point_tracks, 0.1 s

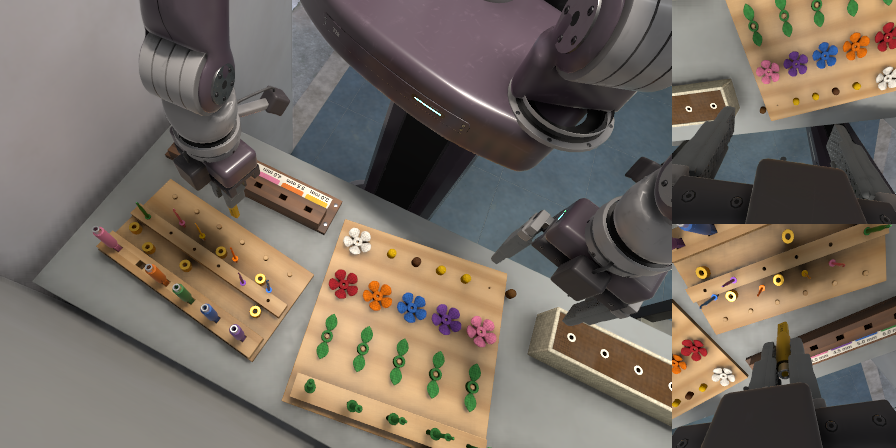R -152 -46 543, -10 41 91, -75 -63 20, 14. L 242 69 456, -9 41 91, -71 -67 23, 94. Base. Camera 663, 10 -41 -91
0: (211.1, 139.5, 0.433)
1: (236.1, 198.1, 0.539)
2: (219.3, 183.4, 0.546)
10: (614.8, 244.0, 0.347)
11: (500.0, 248.0, 0.469)
12: (579.7, 315.3, 0.443)
base: (0.000, 0.000, 0.000)

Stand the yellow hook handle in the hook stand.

0: (263.6, 132.4, 0.459)
1: (274.4, 186.5, 0.566)
2: (264.5, 178.4, 0.570)
10: (614.8, 243.5, 0.347)
11: (499.9, 247.8, 0.469)
12: (579.7, 315.1, 0.443)
